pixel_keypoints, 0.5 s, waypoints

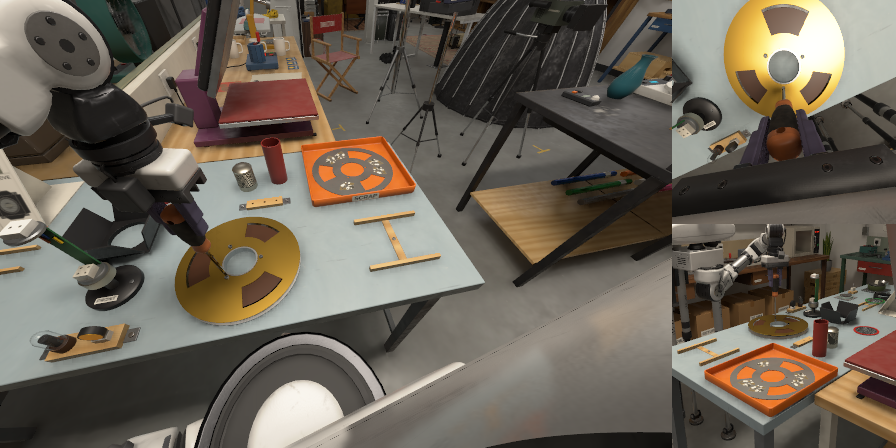R -228 3 343, 0 65 76, 100 4 -4, 31. Base. Camera 453, 0 -65 -76

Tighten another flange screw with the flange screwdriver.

R298399500340516462363488538 B500500500
